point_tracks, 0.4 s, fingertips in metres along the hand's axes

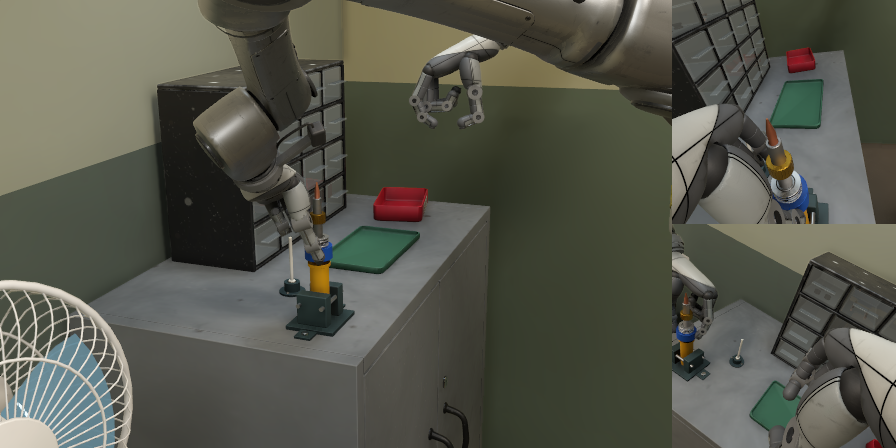R 170 -148 1229, -4 100 6, -97 -5 22, 15, tips 16 28 122, 17 73 124, 6 47 80, -11 44 71. L -26 31 1093, 42 86 30, 8 30 -95, 19, tips 15 -26 133, 18 -74 135, 7 -48 68, -12 -47 60. Base. Camera 1364, -2 -95 -30
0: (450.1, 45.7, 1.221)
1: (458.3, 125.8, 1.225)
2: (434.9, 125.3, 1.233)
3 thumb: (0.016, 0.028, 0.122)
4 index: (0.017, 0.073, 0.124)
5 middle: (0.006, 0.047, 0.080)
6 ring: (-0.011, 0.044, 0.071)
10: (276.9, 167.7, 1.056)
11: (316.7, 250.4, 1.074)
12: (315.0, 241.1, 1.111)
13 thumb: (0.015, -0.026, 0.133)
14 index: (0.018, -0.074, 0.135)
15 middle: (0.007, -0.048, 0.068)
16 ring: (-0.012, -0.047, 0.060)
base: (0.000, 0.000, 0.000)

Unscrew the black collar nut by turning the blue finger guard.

0: (450.2, 45.7, 1.221)
1: (458.3, 125.8, 1.225)
2: (435.0, 125.3, 1.233)
4 index: (0.017, 0.074, 0.124)
10: (276.8, 166.0, 1.059)
11: (315.4, 249.5, 1.073)
12: (316.0, 240.0, 1.111)
13 thumb: (0.015, -0.025, 0.133)
14 index: (0.018, -0.075, 0.135)
16 ring: (-0.011, -0.046, 0.060)
